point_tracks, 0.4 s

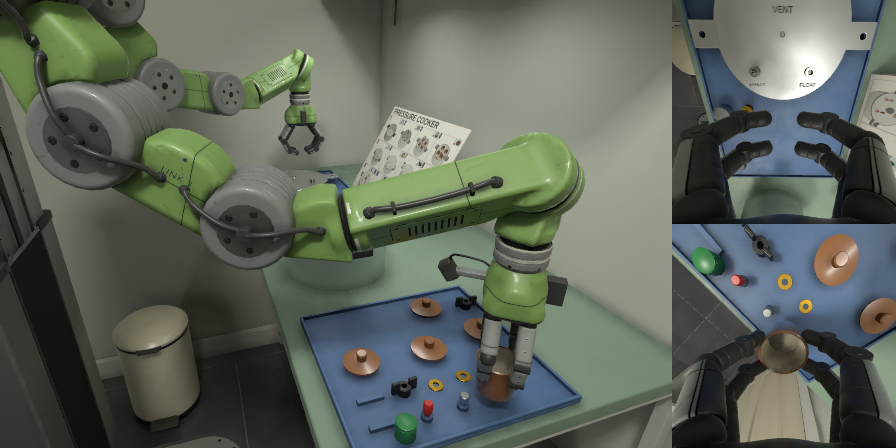R 214 180 539, 1 91 41, 36 -38 85, 39, tips 19 -28 146, 18 27 146, -18 26 146, -18 -27 146. L -106 -216 1268, 0 91 40, 95 -12 27, 24, tips 18 20 131, 18 -20 131, -18 -20 131, -18 20 131. Base. Camera 465, -1 -91 -41
0: (514.4, 281.9, 0.490)
1: (498.1, 375.9, 0.514)
2: (498.9, 345.8, 0.564)
3: (0.019, -0.028, 0.146)
4: (0.018, 0.027, 0.146)
5: (-0.018, 0.026, 0.146)
6: (-0.018, -0.027, 0.146)
10: (299.3, 113.0, 1.220)
11: (307.6, 152.3, 1.274)
12: (293.7, 153.4, 1.262)
13: (0.018, 0.020, 0.131)
14: (0.018, -0.020, 0.131)
15: (-0.018, -0.020, 0.131)
16: (-0.018, 0.020, 0.131)
base: (0.000, 0.000, 0.000)

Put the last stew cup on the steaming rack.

0: (488.1, 249.8, 0.509)
1: (476.3, 338.7, 0.539)
2: (474.1, 318.5, 0.578)
3: (0.018, -0.012, 0.141)
4: (0.018, 0.004, 0.139)
5: (-0.018, 0.004, 0.139)
6: (-0.018, -0.004, 0.138)
10: (299.2, 113.0, 1.219)
11: (307.7, 152.3, 1.274)
12: (293.6, 153.4, 1.262)
14: (0.018, -0.021, 0.131)
15: (-0.018, -0.021, 0.131)
16: (-0.018, 0.020, 0.130)
